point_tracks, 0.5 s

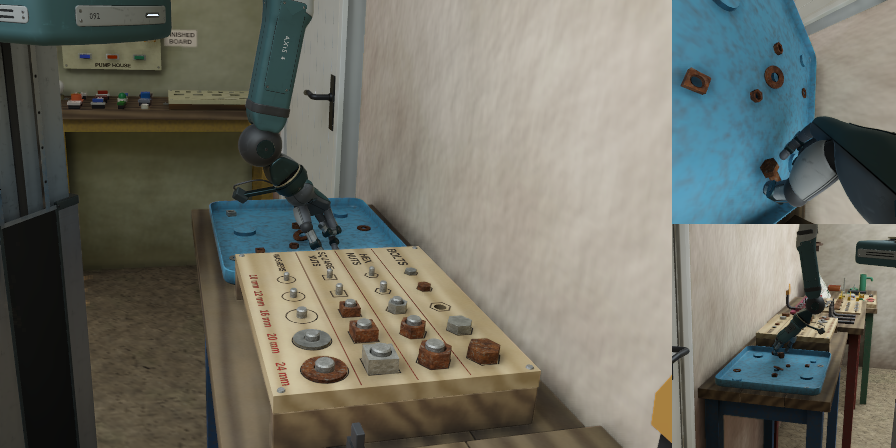R -15 47 1265, 35 93 -6, 48 -12 87, 22, tips 15 21 124, 15 73 125, 6 43 75. Base. Camera 486, 5 -95 -32
0: (304.2, 188.3, 1.272)
1: (321.1, 249.7, 1.247)
2: (332.2, 246.2, 1.283)
3: (0.015, 0.021, 0.124)
4: (0.015, 0.073, 0.125)
5: (0.006, 0.043, 0.075)
base: (0.000, 0.000, 0.000)

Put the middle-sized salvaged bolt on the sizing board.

0: (304.2, 195.6, 1.277)
1: (321.1, 257.0, 1.251)
2: (332.2, 253.2, 1.288)
